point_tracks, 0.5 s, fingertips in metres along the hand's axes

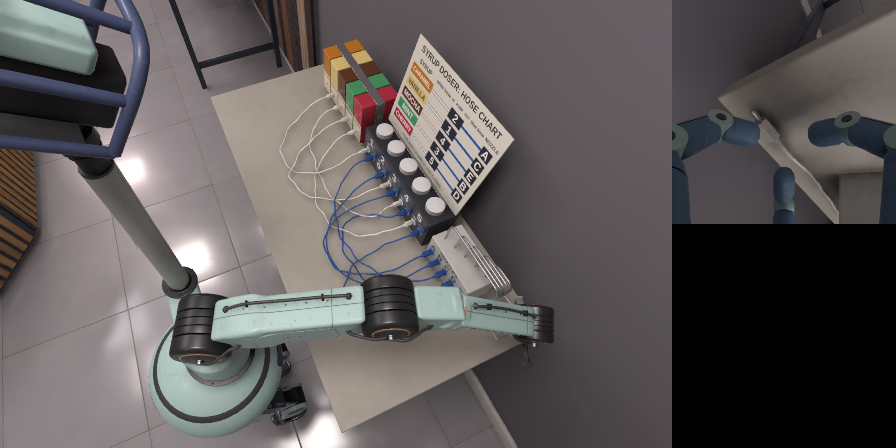R 493 274 1041, 29 25 92, -79 -48 38, 41, tips 0 -29 132, 25 14 132, -25 14 132. Base. Camera 1086, -1 -49 -87
0: (523.4, 323.2, 0.931)
1: (527.2, 330.4, 1.030)
2: (505.3, 317.3, 1.053)
3 thumb: (0.000, -0.029, 0.132)
4 index: (0.025, 0.014, 0.132)
5 middle: (-0.025, 0.014, 0.132)
base: (0.000, 0.000, 0.000)

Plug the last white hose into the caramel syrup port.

0: (529.0, 316.5, 0.957)
1: (531.8, 324.3, 1.057)
2: (510.6, 311.2, 1.080)
5 middle: (-0.025, 0.015, 0.132)
